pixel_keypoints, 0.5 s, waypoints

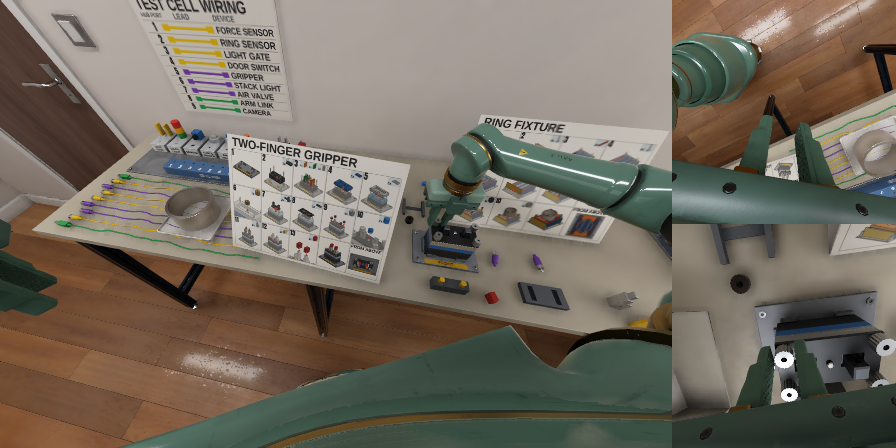R 261 -8 576, 0 61 80, 100 7 -5, 22. L -348 80 261, 0 61 79, -62 -62 48, 25. Base. Camera 552, 0 -61 -80

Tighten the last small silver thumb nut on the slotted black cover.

R620442500593501482606486517 L092512501 B500500500
